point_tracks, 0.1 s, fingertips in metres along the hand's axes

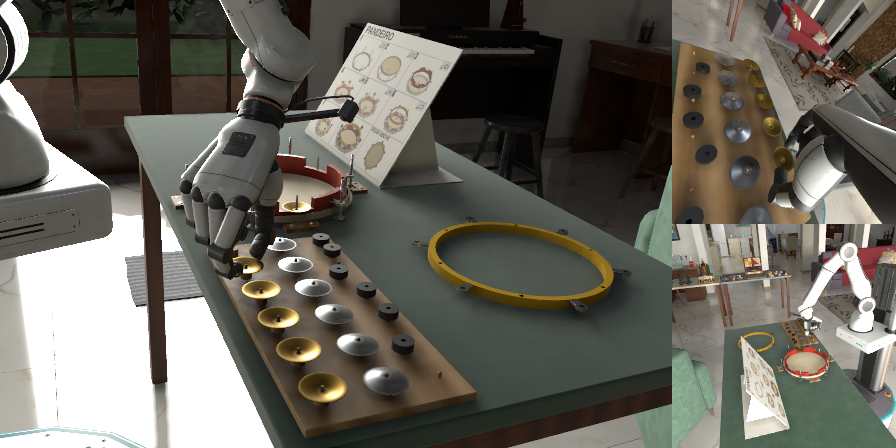R -122 59 897, -6 92 38, -36 34 -87, 22, tips 24 37 155, 24 97 156, 9 62 95, -14 58 85, -30 58 76. Base. Camera 426, 6 -92 -38
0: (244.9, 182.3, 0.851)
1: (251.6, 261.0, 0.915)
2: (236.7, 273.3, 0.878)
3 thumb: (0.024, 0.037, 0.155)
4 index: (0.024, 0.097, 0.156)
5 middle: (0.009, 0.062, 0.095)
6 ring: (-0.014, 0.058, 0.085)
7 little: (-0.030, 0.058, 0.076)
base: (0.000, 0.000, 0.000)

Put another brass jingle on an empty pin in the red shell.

0: (245.4, 174.5, 0.847)
1: (249.6, 256.1, 0.904)
2: (240.0, 263.8, 0.881)
3 thumb: (0.024, 0.039, 0.154)
4 index: (0.024, 0.094, 0.155)
5 middle: (0.009, 0.062, 0.094)
6 ring: (-0.014, 0.059, 0.084)
7 little: (-0.030, 0.057, 0.076)
